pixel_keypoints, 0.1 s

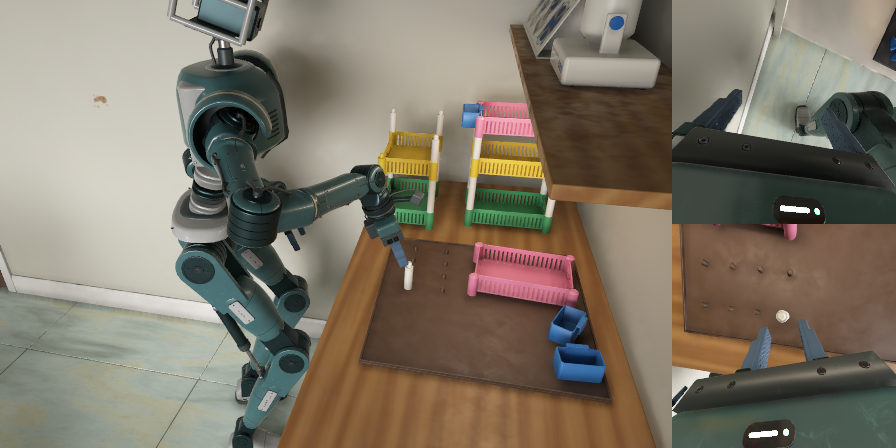R 146 71 1191, 39 78 48, 11 48 -87, 40. L -134 56 1914, 38 85 38, -11 45 -89, 110. Base. Camera 1554, -2 -87 -50

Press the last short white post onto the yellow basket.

R546486502561538502567559502 B500500500
